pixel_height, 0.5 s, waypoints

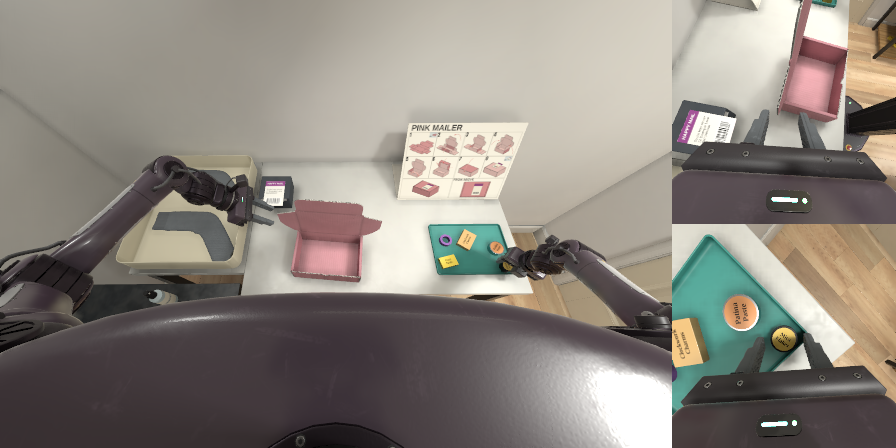R 607 821 249, 16 97 20, 77 0 -64, 56. L -208 653 361, 64 77 7, 12 -1 -99, 42. Base. Head 0 63. Camera 855, 0 89 45, 100 0 0

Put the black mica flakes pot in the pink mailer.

R507265029500500500460 L268214202500500500500 B500500500 E501500
